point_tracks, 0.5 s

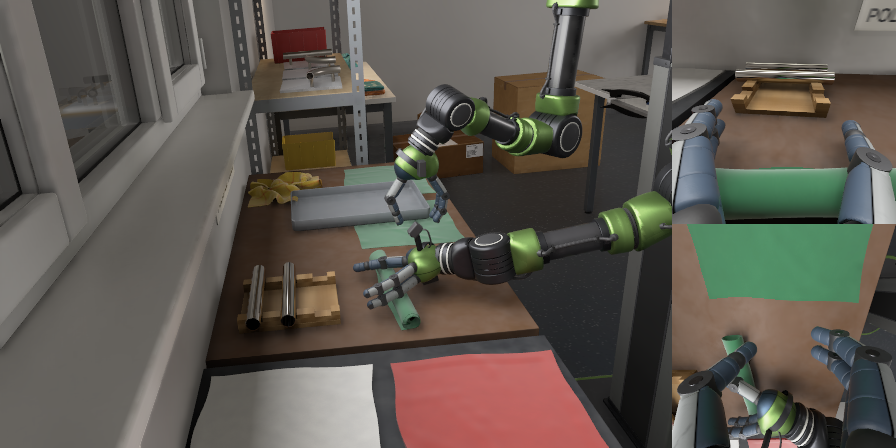R 172 -17 1245, 7 92 39, 99 -13 11, 60, tips 0 -39 145, 12 38 147, -12 38 147. L 58 108 1110, -95 31 -2, -12 -30 95, 126, tips 0 75 145, 12 -74 147, -12 -74 146. Base. Camera 1370, -7 -92 -39
0: (415.4, 160.6, 1.198)
1: (398.1, 217.3, 1.241)
2: (434.7, 212.6, 1.250)
3: (0.000, -0.039, 0.145)
4: (0.012, 0.038, 0.147)
5: (-0.012, 0.038, 0.147)
10: (426.0, 260.9, 1.112)
11: (359.6, 266.3, 1.179)
12: (372.5, 296.7, 1.040)
13: (0.000, 0.075, 0.145)
14: (0.012, -0.074, 0.147)
15: (-0.012, -0.074, 0.146)
base: (0.000, 0.000, 0.000)

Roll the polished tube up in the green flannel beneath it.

0: (415.3, 160.6, 1.198)
1: (397.9, 217.4, 1.241)
2: (434.8, 212.6, 1.250)
3: (0.000, -0.040, 0.145)
10: (415.3, 264.0, 1.112)
11: (349.4, 269.2, 1.179)
12: (361.0, 300.1, 1.041)
15: (-0.012, -0.074, 0.147)
